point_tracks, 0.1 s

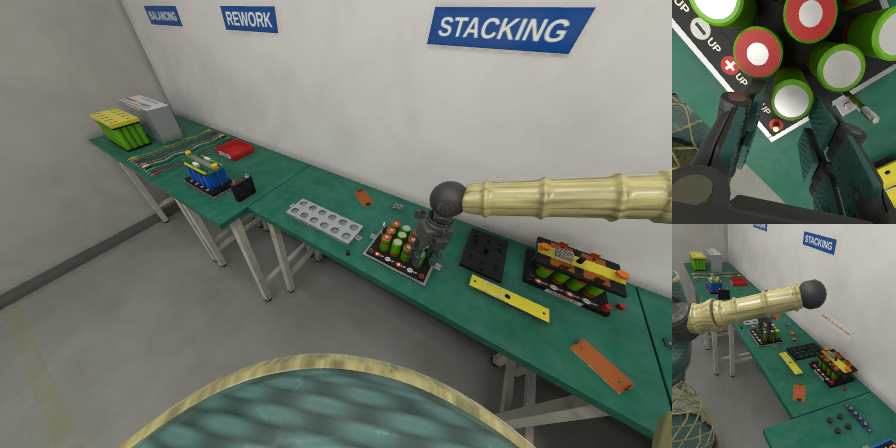R 274 105 706, 0 72 70, 100 -5 5, 39. Camera 644, 0 -71 -70
0: (433.8, 229.8, 0.622)
1: (412.8, 256.8, 0.704)
2: (431.2, 255.7, 0.707)

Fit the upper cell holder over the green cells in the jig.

0: (434.6, 228.1, 0.616)
1: (412.3, 255.6, 0.698)
2: (433.0, 254.4, 0.701)
